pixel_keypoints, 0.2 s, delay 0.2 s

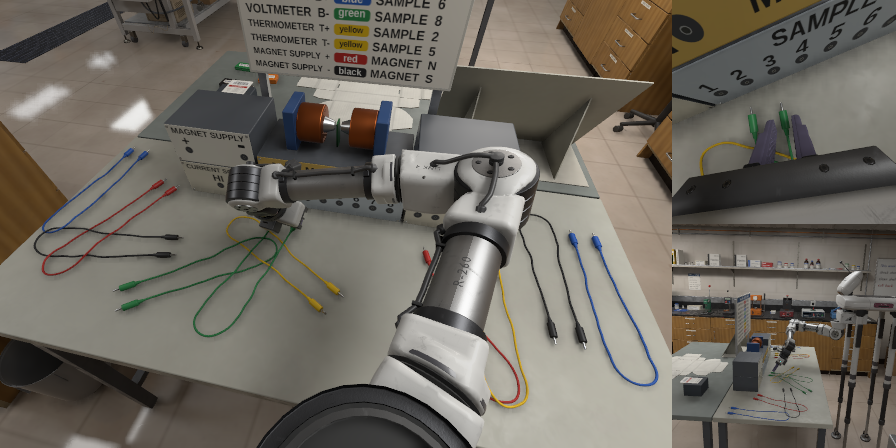R -101 -9 753, 19 22 96, 93 28 -25, 22. Base. Head 12 49. Camera 596, 0 -66 -75

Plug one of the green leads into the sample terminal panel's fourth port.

R439480528449496523465504524 B500500500 E501499
